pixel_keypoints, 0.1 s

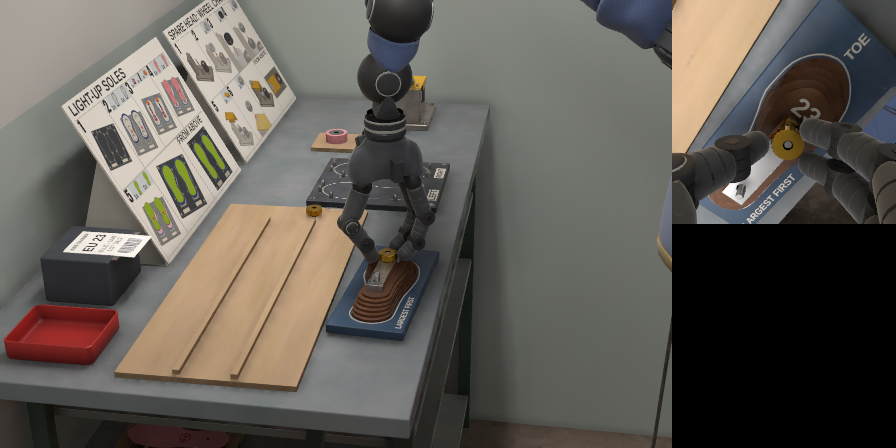R 75 35 1673, 2 91 41, 93 -17 32, 24, tips 0 -24 176, 15 22 177, -15 23 177. Camera 789, -3 -91 -41

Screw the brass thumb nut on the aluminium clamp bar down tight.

R548422500537537499560529500t500500500i500500500m500500500
